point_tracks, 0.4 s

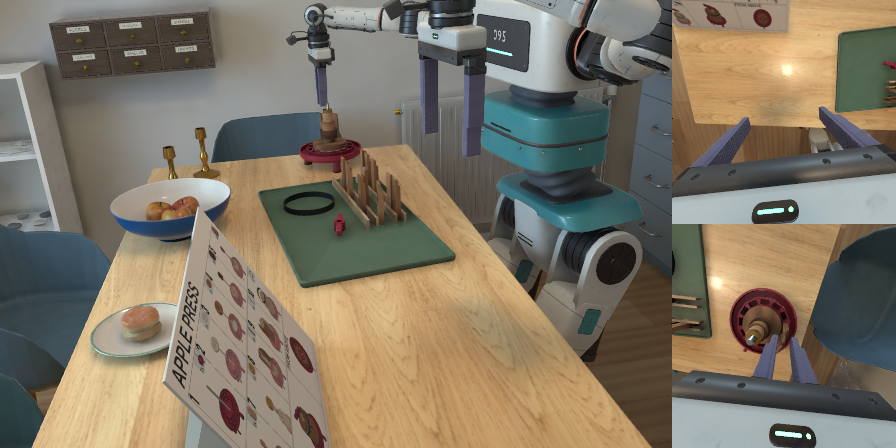R -42 -383 2023, 6 91 40, -22 -38 90, 23. L 176 -136 1000, 6 92 40, -30 -36 88, 128. Base. Camera 640, -6 -92 -40
0: (318.8, 61.2, 1.975)
1: (322.9, 101.6, 2.004)
2: (320.1, 98.8, 2.042)
10: (449.4, 55.7, 0.952)
11: (428.2, 124.1, 1.065)
12: (472.3, 147.4, 0.934)
base: (0.000, 0.000, 0.000)

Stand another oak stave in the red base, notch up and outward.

0: (322.4, 54.3, 1.881)
1: (323.7, 97.2, 1.909)
2: (326.7, 93.7, 1.950)
10: (449.6, 55.9, 0.952)
11: (428.3, 124.1, 1.065)
12: (472.4, 147.5, 0.935)
